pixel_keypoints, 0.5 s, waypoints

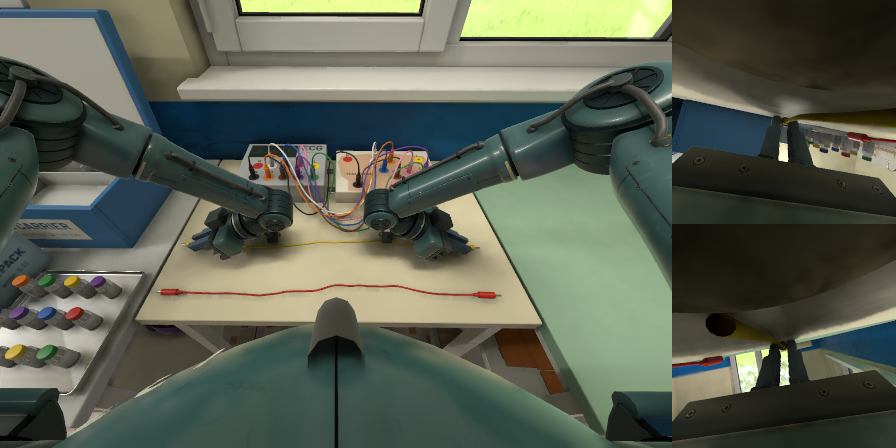R 266 44 516, 88 34 32, 5 -75 66, 11. L -294 38 521, -89 30 35, 0 75 -66, 11. Base. Head 0 49. Camera 431, 0 -66 -75

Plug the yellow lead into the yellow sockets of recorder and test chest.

R584474474625516496624505480 L407473473365512491368501475 B500500500 E500500
